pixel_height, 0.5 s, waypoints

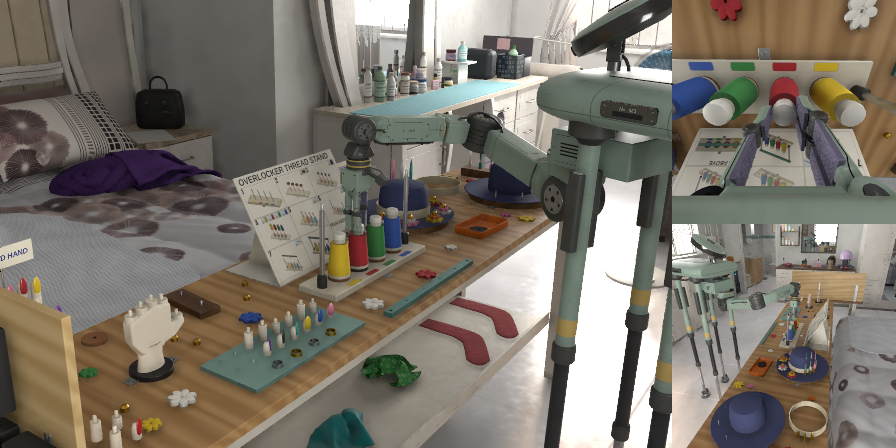R 59 637 1890, 0 100 0, -59 0 -81, 30. Base. Camera 786, 0 32 95, 100 0 0

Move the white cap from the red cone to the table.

R358213171500500500490 B500500500
